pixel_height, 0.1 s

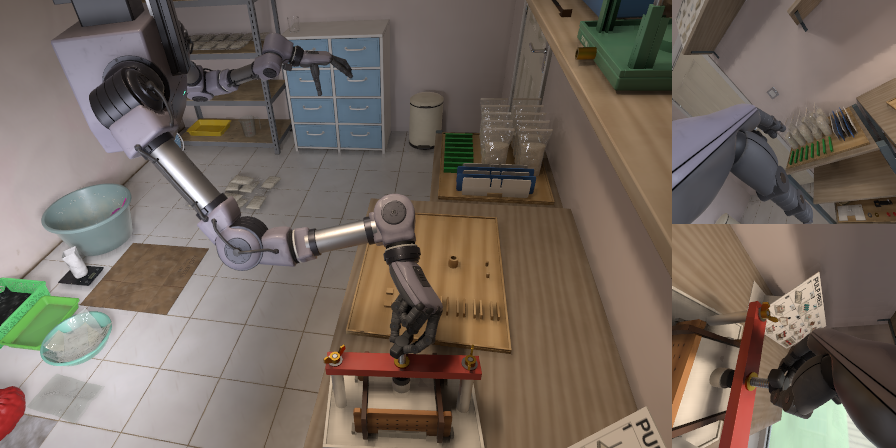R 66 646 495, -44 76 -47, 74 1 -67, 18, tips 15 29 124, 22 62 125, 5 62 125, -12 43 56, -28 40 51. L -50 524 1466, 42 90 6, -90 43 -12, 96, tips 15 12 123, 26 -105 124, 5 -106 125, -16 -106 122, -40 -102 103. Base. Camera 872, -5 61 79, 100 8 0

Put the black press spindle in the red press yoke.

R403341225499513501486t501510497i500495498m500496498r500500500l500500500 L333082347500500500500t500500500
